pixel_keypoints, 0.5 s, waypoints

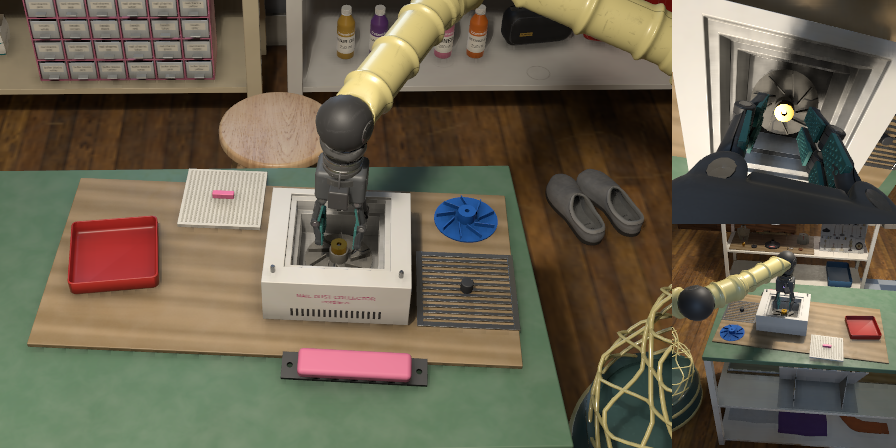R 6 10 1729, -3 70 71, 99 12 -7, 50. Base. Camera 1332, 2 -71 -70

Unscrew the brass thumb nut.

R505439506484511506520520505 B500500500
